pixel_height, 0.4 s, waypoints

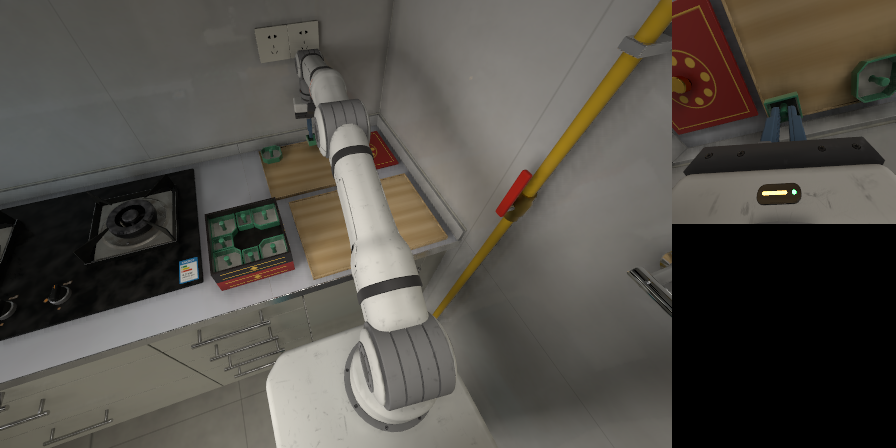R -73 618 840, 0 100 0, -99 0 -15, 11. Base. Camera 688, 0 80 60, 100 0 0

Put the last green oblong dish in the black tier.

R306126135500497499495 B500500500
